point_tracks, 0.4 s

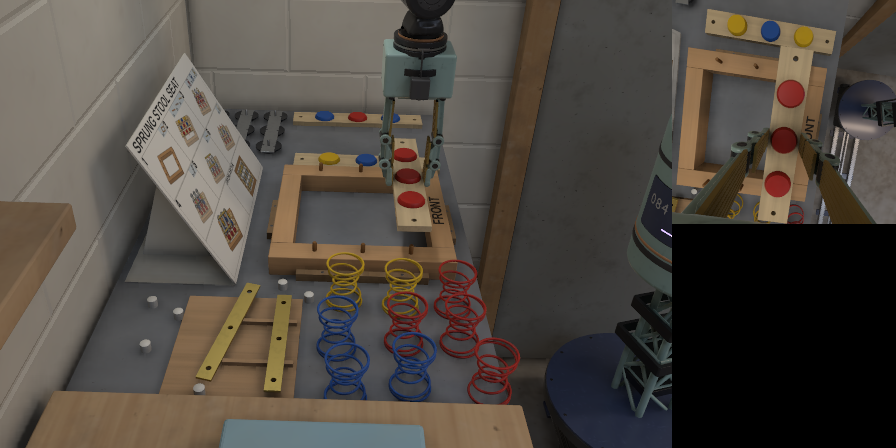R 136 -100 1258, -2 83 56, 100 2 0, 57. Base. Camera 1575, 2 -84 -55
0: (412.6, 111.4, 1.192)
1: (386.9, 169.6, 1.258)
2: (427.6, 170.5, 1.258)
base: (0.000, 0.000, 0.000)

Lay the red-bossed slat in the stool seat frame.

0: (412.1, 126.9, 1.204)
1: (388.9, 184.1, 1.270)
2: (424.6, 185.0, 1.270)
